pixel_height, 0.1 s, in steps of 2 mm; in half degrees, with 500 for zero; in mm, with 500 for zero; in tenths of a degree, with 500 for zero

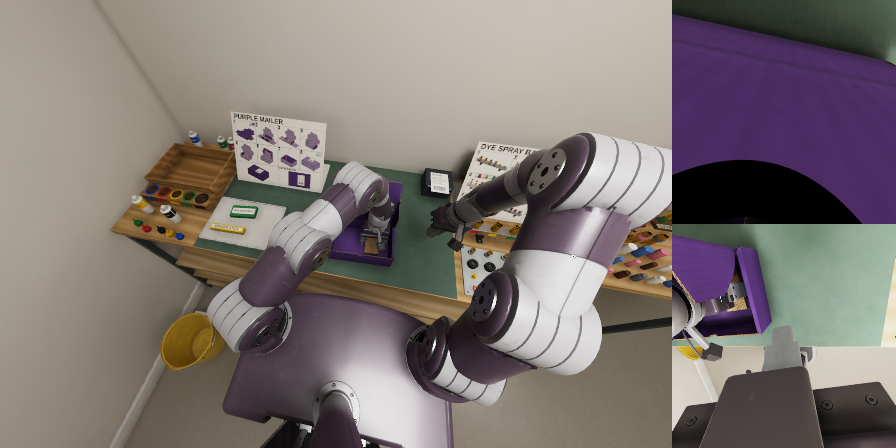R 299 619 355, -18 97 17, 97 20 -13, 0. L 143 812 420, -1 100 -2, 99 0 -14, 69. Base. Camera 1684, 0 85 53, 100 0 0

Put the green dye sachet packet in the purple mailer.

R430231533500500500500 L372238450 B500500500
